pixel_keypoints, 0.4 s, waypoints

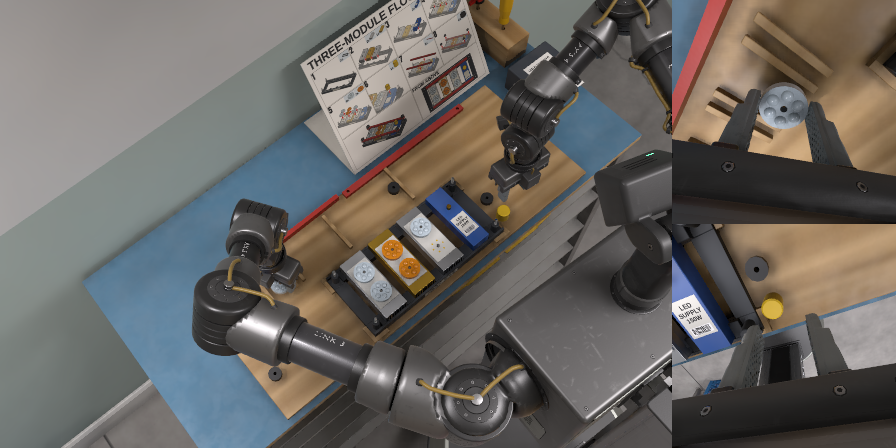R 365 -72 1543, 9 43 90, 85 -51 16, 41. L -117 120 1571, 9 43 90, 88 40 -28, 44. Base. Camera 1499, -9 -43 -90

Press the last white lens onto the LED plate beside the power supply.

R683402500 L463522465484563470459554466 B500500500
